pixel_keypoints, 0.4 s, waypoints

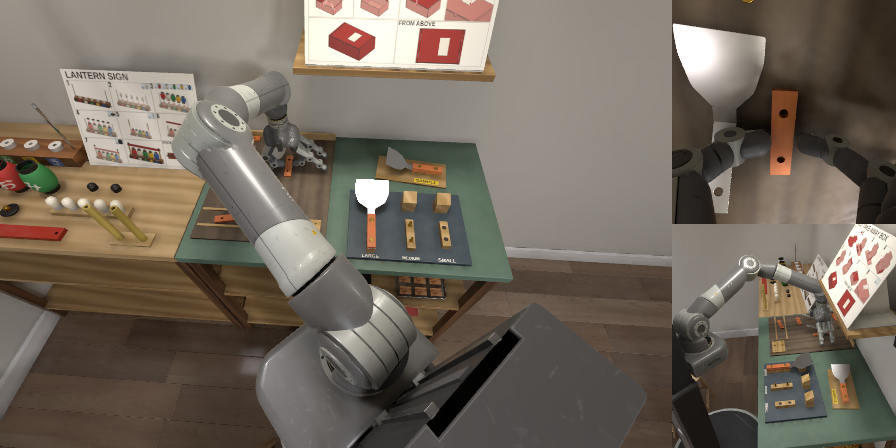R -162 -203 1051, 5 56 83, 100 -4 -4, 24, tips 0 -24 158, 30 124 157, 0 22 160, -30 124 157. Base. Head -40 56. Camera 771, 0 -56 -83

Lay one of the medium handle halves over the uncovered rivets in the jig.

R446370500447411500458411500t500506500i500500501m500496500r500500500 B500500500
